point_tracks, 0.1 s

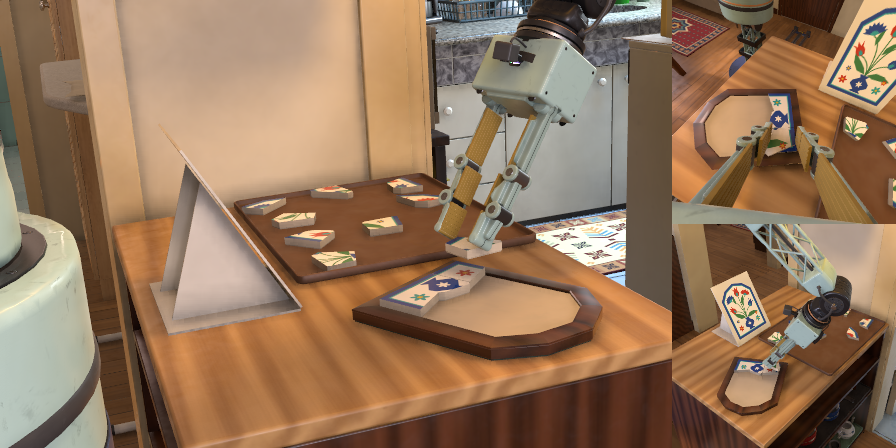R 166 -1 1171, -42 91 -7, -59 -21 78, 47. Camera 439, -7 -95 -29
0: (506.4, 135.5, 1.179)
1: (487.1, 227.9, 1.144)
2: (449.1, 216.5, 1.197)

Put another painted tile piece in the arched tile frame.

0: (486.5, 137.5, 1.174)
1: (481.1, 229.8, 1.134)
2: (443.1, 224.7, 1.164)
